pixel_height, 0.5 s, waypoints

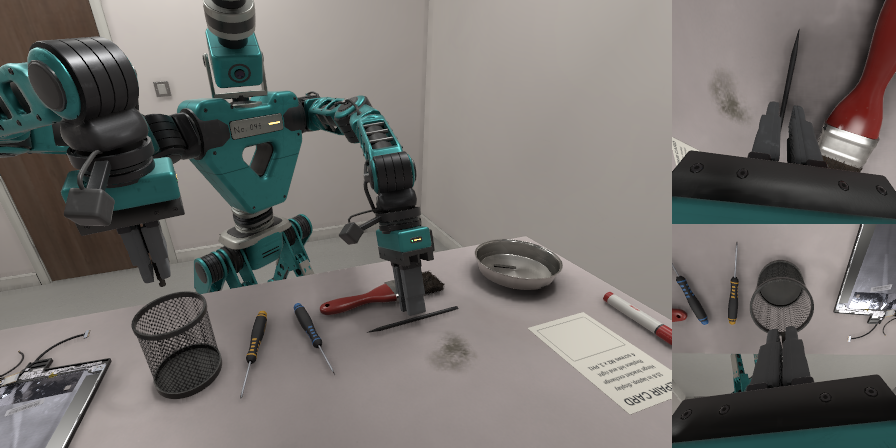R -230 197 349, -8 98 16, -90 0 -44, 7. L 98 344 439, 10 93 -34, -27 36 89, 14. Camera 369, -3 41 91, 100 7 0

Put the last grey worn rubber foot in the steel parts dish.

R161263173499499499501 L409242098500489499538
